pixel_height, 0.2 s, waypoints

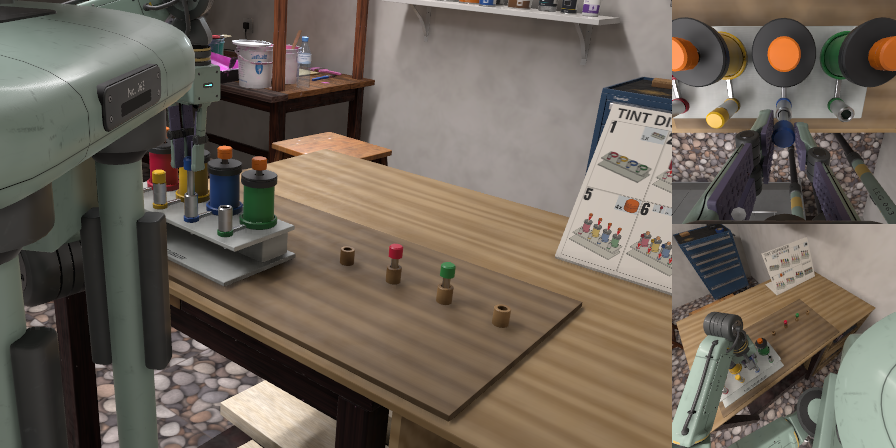R -211 319 1073, 0 100 0, 76 0 -65, 20. Base. Camera 498, 2 36 93, 100 -6 0

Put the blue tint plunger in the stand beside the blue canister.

R190166162500500500490 B500500500
